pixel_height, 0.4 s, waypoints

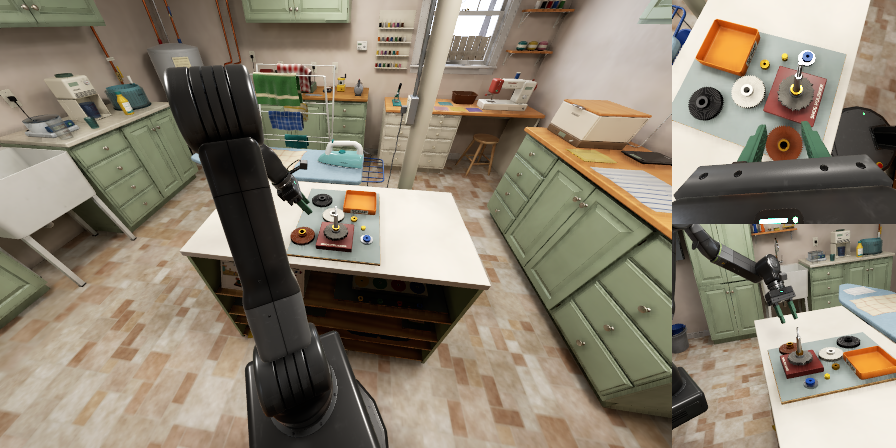R -105 497 647, 48 87 13, 26 0 -96, 49. Camera 669, 0 67 74, 100 0 0

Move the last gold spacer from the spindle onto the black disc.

R328197212500499500500
